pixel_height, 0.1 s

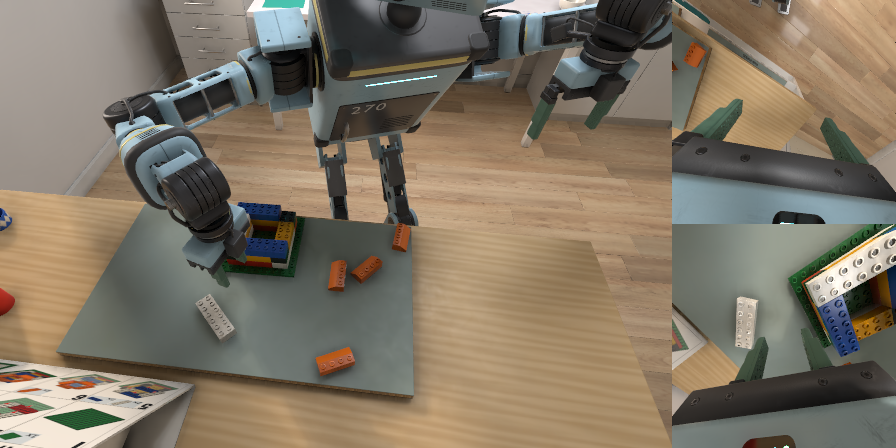R -194 577 366, 1 100 0, 39 -1 92, 47. L 412 403 558, 0 100 0, 97 0 24, 110. Base. Camera 683, 0 77 63, 100 0 0

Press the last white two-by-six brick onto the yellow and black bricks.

R216293085499525501500 L563125280 B500500500
